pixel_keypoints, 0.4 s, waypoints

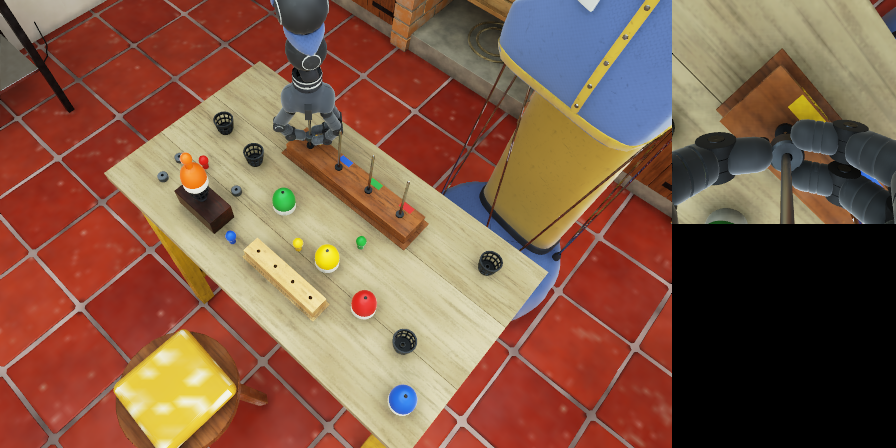R -61 -198 1153, -2 47 88, 100 -3 4, 10, tips 0 -19 158, 15 14 160, -15 14 160. Base. Camera 992, 2 -47 -88

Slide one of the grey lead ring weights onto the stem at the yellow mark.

R471317501464370501480370501t500496500i500504500m500504500 B500500500
